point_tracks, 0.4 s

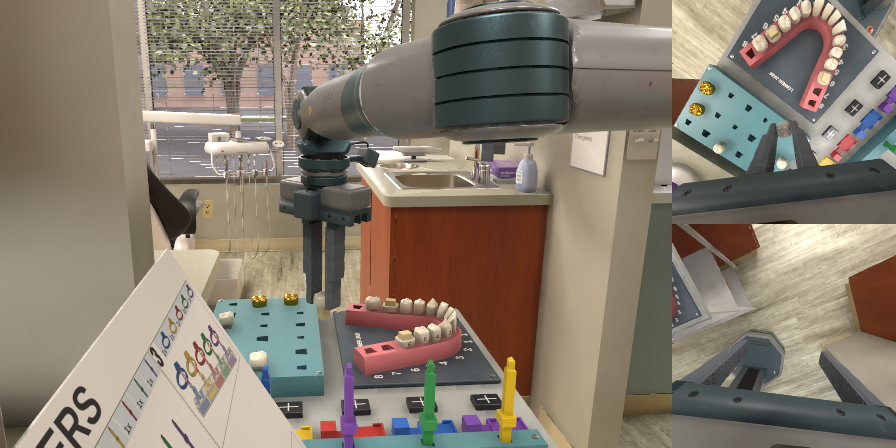R 345 -157 1240, 0 97 24, 44 -22 87, 128. L -18 104 813, -1 97 24, 77 16 -62, 24. Base. Camera 374, 0 -97 -24
0: (496.5, 95.0, 1.211)
1: (486.0, 155.0, 1.175)
2: (499.1, 147.8, 1.304)
10: (322.8, 214.3, 0.784)
11: (334.1, 299.5, 0.800)
12: (310.9, 292.0, 0.827)
base: (0.000, 0.000, 0.000)

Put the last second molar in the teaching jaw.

0: (496.5, 94.7, 1.211)
1: (485.9, 154.8, 1.175)
2: (499.0, 147.6, 1.304)
10: (379.1, 219.5, 0.774)
11: (385.7, 306.6, 0.786)
12: (369.4, 296.9, 0.821)
